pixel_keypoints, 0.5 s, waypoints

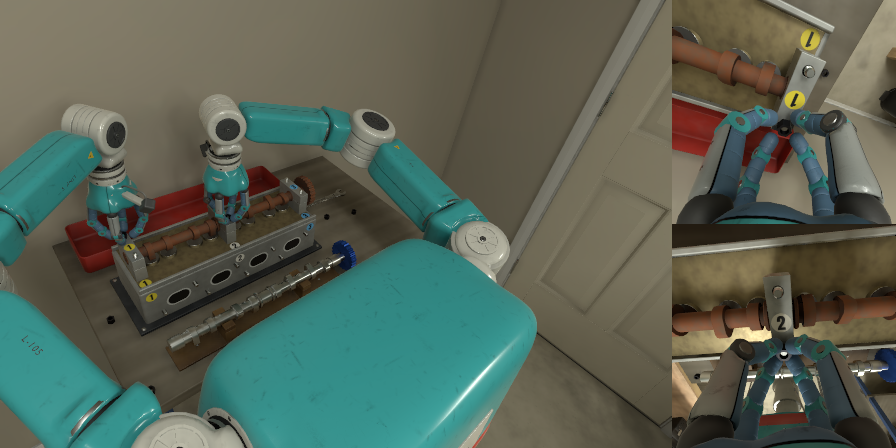R -221 -18 863, -12 75 65, 98 20 -4, 9, tips 0 -11 123, 11 0 123, 0 11 123, -11 0 123. L -400 16 788, -13 76 64, 28 65 -71, 22, tips 0 18 124, 17 0 124, 0 -17 124, -17 0 123. Base. Camera 732, 12 -76 -64

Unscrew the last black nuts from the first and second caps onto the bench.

R389411500387483500397487500t500502499i498500499m500497499r503500499 L273434500287521505288504495t500494500i494500500m500506500r505500500 B500500500
